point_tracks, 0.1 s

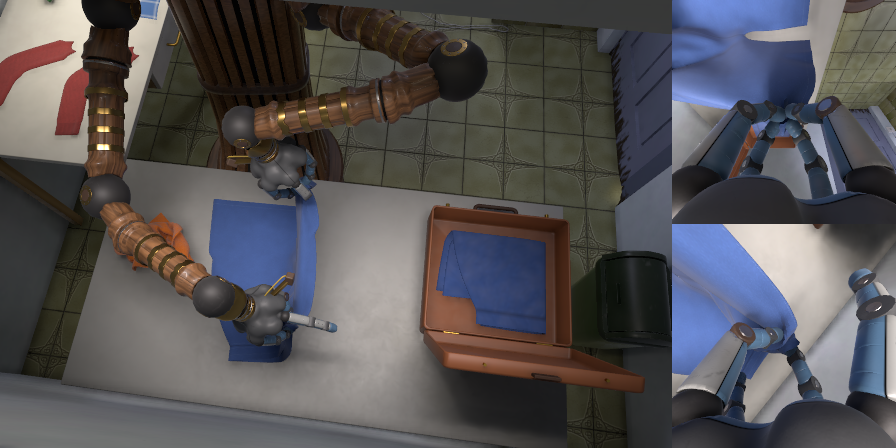R -112 243 1245, 45 36 82, -14 93 -33, 1, tips 0 -15 178, 115 0 177, 0 6 179, -116 0 177. L -84 -90 1252, 34 35 87, -57 -66 49, 10, tips 0 16 176, 9 0 173, 1 -14 174, -13 1 174. Base. Camera 1477, -2 -34 -94
0: (260.0, 313.2, 1.147)
1: (289.2, 319.5, 1.248)
2: (287.7, 328.3, 1.241)
3: (0.000, -0.015, 0.178)
4: (0.115, 0.000, 0.177)
5: (0.000, 0.006, 0.179)
6: (-0.116, 0.000, 0.177)
10: (278.6, 163.6, 1.147)
11: (296.9, 182.0, 1.259)
12: (303.5, 189.8, 1.244)
13: (0.000, 0.016, 0.176)
14: (0.009, 0.000, 0.173)
15: (0.001, -0.014, 0.174)
16: (-0.013, 0.001, 0.174)
base: (0.000, 0.000, 0.000)

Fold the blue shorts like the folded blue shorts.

0: (264.0, 313.6, 1.144)
1: (292.4, 320.4, 1.246)
2: (291.0, 328.6, 1.239)
3: (0.000, 0.007, 0.163)
5: (0.000, -0.027, 0.151)
10: (284.2, 163.5, 1.142)
11: (302.4, 183.0, 1.253)
12: (306.9, 188.3, 1.243)
13: (0.000, -0.001, 0.165)
14: (-0.012, 0.000, 0.158)
15: (0.000, 0.009, 0.158)
16: (0.010, 0.000, 0.158)
